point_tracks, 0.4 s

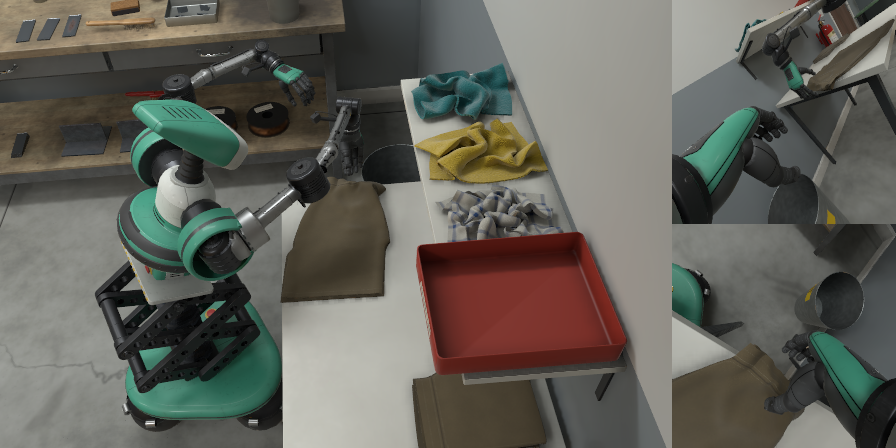R 39 -166 2060, 9 99 10, -1 -10 99, 78, tips 15 0 124, 21 94 126, 4 94 125, -12 94 121, -28 95 107. L -124 -419 2254, 41 82 40, -60 -9 79, 57, tips 15 -11 124, 21 -83 125, 4 -83 125, -13 -84 122, -27 -85 109. Base. Camera 2241, -6 -67 -74
0: (344.0, 131.8, 2.047)
1: (347.8, 170.5, 2.011)
2: (346.9, 169.8, 2.109)
3: (0.015, 0.000, 0.124)
4: (0.021, 0.094, 0.126)
5: (0.004, 0.094, 0.125)
6: (-0.012, 0.094, 0.121)
7: (-0.028, 0.095, 0.107)
10: (283.3, 69.4, 2.205)
11: (292.6, 101.9, 2.284)
12: (305.2, 100.5, 2.223)
13: (0.015, -0.011, 0.124)
14: (0.021, -0.083, 0.125)
15: (0.004, -0.083, 0.125)
16: (-0.013, -0.084, 0.122)
17: (-0.027, -0.085, 0.109)
base: (0.000, 0.000, 0.000)

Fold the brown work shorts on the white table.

0: (344.1, 140.3, 2.058)
1: (347.7, 179.1, 2.021)
2: (346.9, 177.9, 2.119)
3: (0.015, -0.001, 0.125)
4: (0.021, 0.093, 0.126)
5: (0.004, 0.093, 0.126)
7: (-0.028, 0.094, 0.107)
10: (283.4, 69.5, 2.206)
11: (292.6, 102.0, 2.285)
12: (305.3, 100.6, 2.223)
15: (0.004, -0.084, 0.125)
